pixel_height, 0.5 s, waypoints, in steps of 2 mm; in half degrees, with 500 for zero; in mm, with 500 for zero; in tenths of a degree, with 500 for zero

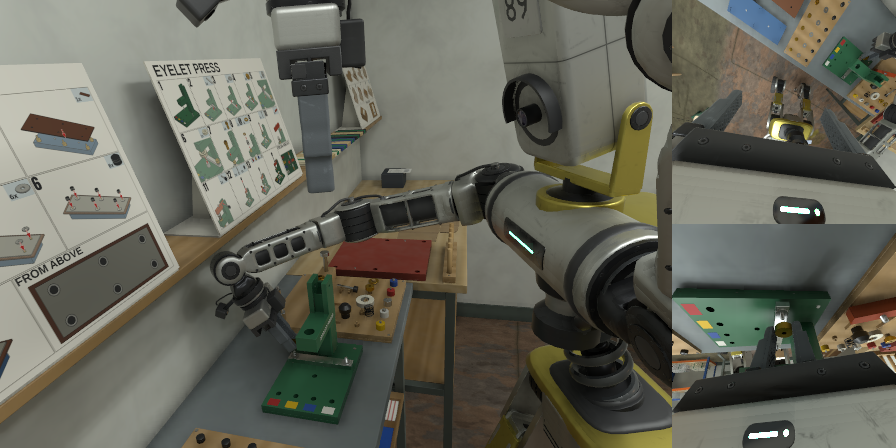R -139 540 755, 49 87 2, -4 0 100, 23. L -21 81 383, 0 100 0, -4 0 100, 110. Base. Camera 1429, -3 35 94, 100 8 0

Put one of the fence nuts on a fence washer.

R290343440501500499477 B500500500
